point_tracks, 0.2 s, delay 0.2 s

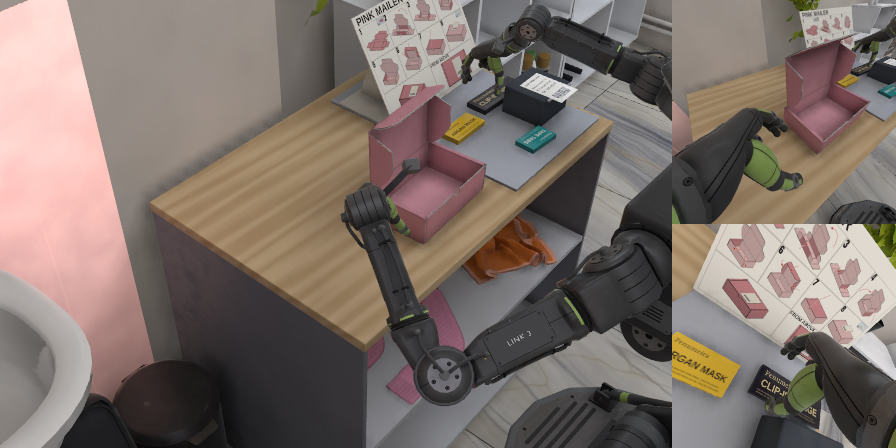R 356 -341 2052, 1 75 66, -72 -45 52, 74, tips 15 2 124, 24 91 126, 6 91 126, -10 40 66, -21 39 59. L 106 -12 1593, 50 42 76, 51 56 -65, 69, tips 15 -4 124, 24 -89 125, 6 -89 125, -10 -40 66, -22 -39 60. Base. Camera 1175, -1 -75 -66
0: (486.5, 38.9, 1.973)
1: (496.9, 90.2, 2.028)
2: (465.4, 76.2, 2.077)
3: (0.015, 0.002, 0.124)
4: (0.024, 0.091, 0.126)
5: (0.006, 0.091, 0.126)
6: (-0.010, 0.040, 0.066)
7: (-0.021, 0.039, 0.059)
10: (360.7, 187.8, 1.502)
11: (404.3, 230.0, 1.564)
12: (377.9, 203.8, 1.622)
13: (0.015, -0.004, 0.124)
14: (0.024, -0.089, 0.125)
15: (0.006, -0.089, 0.125)
16: (-0.010, -0.040, 0.066)
17: (-0.022, -0.039, 0.060)
base: (0.000, 0.000, 0.000)

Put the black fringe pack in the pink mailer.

0: (487.6, 54.9, 1.999)
1: (497.9, 105.1, 2.053)
2: (466.8, 91.0, 2.102)
4: (0.023, 0.091, 0.125)
5: (0.006, 0.092, 0.126)
10: (360.7, 187.9, 1.502)
11: (404.3, 230.0, 1.564)
12: (377.9, 203.8, 1.622)
17: (-0.021, -0.039, 0.060)
